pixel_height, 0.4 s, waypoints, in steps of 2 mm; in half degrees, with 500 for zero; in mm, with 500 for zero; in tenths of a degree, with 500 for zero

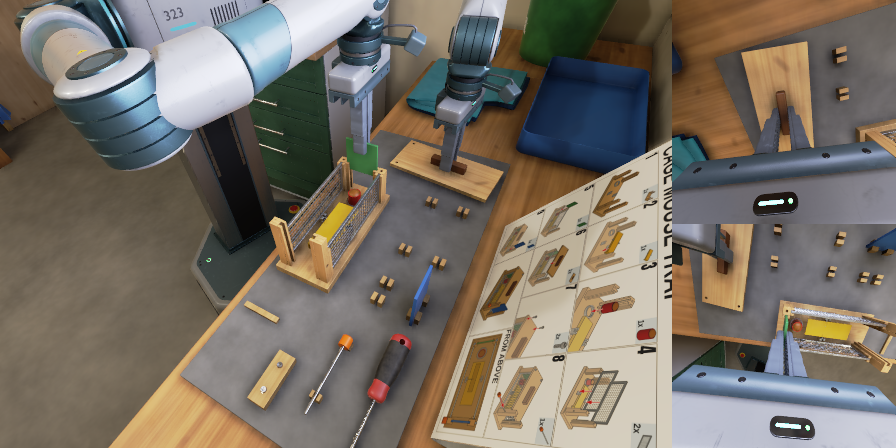R 22 414 561, 0 100 0, -50 0 -87, 4. L 215 523 629, 0 100 0, -59 0 -81, 15. Base. Camera 1362, -5 75 66, 100 7 0

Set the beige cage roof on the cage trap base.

R361167446500500500496 L447161420500500500485 B500500500
